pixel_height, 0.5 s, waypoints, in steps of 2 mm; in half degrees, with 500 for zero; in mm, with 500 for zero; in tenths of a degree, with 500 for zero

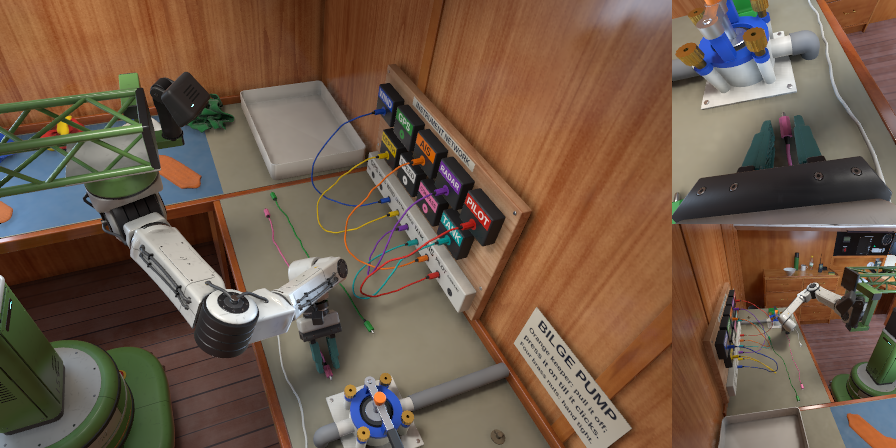R 36 1044 549, 25 67 -70, -94 0 -34, 30. Base. Camera 1865, 4 71 70, 100 -5 0

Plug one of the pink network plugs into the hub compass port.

R327364410500500500471
